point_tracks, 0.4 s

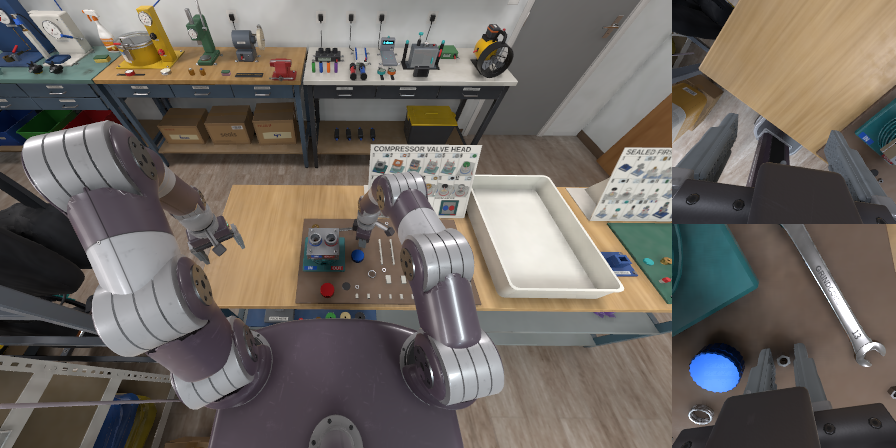R 108 68 966, 0 58 81, 31 -78 55, 23. L -331 79 724, 0 56 83, 87 -40 28, 94. Base. Head 0 55. Camera 855, 0 -57 -82
0: (365.4, 222.7, 0.869)
1: (361.0, 244.9, 0.955)
2: (363.6, 236.0, 0.978)
10: (205.3, 227.7, 0.625)
11: (241.8, 241.7, 0.740)
12: (203.2, 258.5, 0.708)
base: (0.000, 0.000, 0.000)
head: (0.002, 0.960)

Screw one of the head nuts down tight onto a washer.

0: (365.5, 222.7, 0.868)
1: (361.5, 243.4, 0.958)
2: (363.3, 237.4, 0.974)
head: (0.000, 0.960)
